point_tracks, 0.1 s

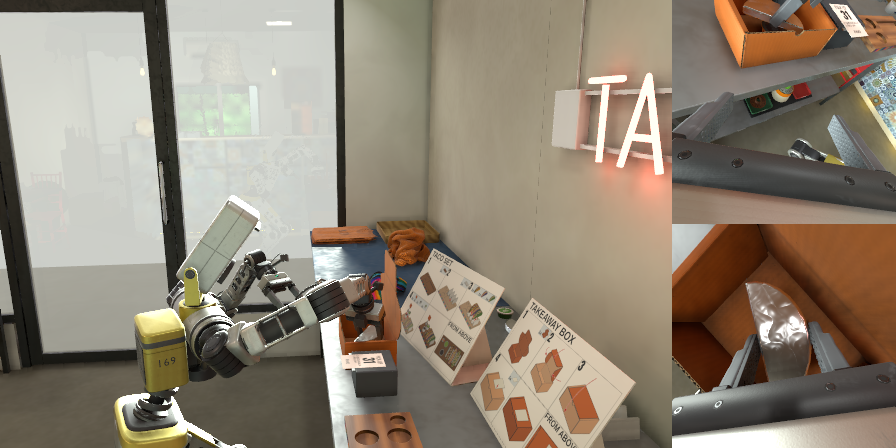R 105 339 1635, 20 80 57, 90 9 -43, 56. L -141 262 1733, 64 67 -37, -52 3 -85, 110. Base. Camera 757, -2 -97 -22
0: (362.6, 305.7, 1.566)
1: (357.9, 331.2, 1.651)
2: (380.7, 335.5, 1.619)
10: (269.6, 277.3, 1.778)
11: (279.5, 306.6, 1.678)
12: (303.1, 300.3, 1.789)
base: (0.000, 0.000, 0.000)

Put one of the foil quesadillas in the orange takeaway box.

0: (362.2, 311.6, 1.570)
1: (358.0, 336.7, 1.654)
2: (379.9, 340.9, 1.623)
10: (269.4, 277.3, 1.778)
11: (279.4, 306.6, 1.678)
12: (302.9, 300.2, 1.789)
